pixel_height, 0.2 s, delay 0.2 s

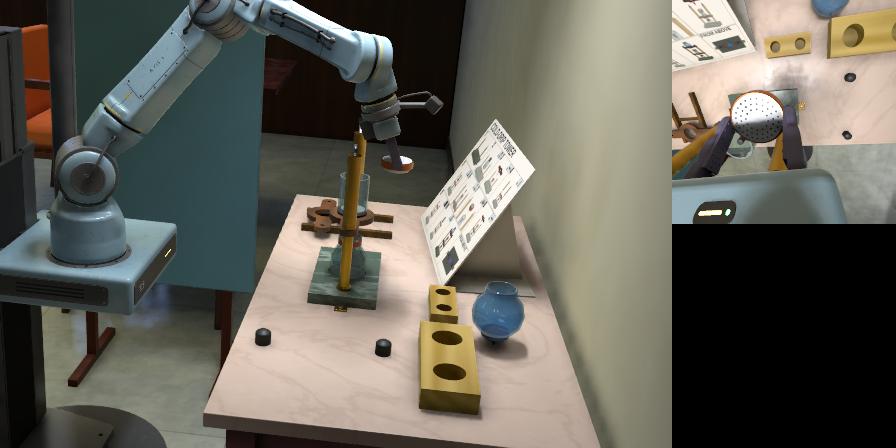R 140 415 1469, 37 93 1, 1 1 -100, 56. Camera 702, 3 35 94, 100 -7 0

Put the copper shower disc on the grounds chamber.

R362147288500511500491
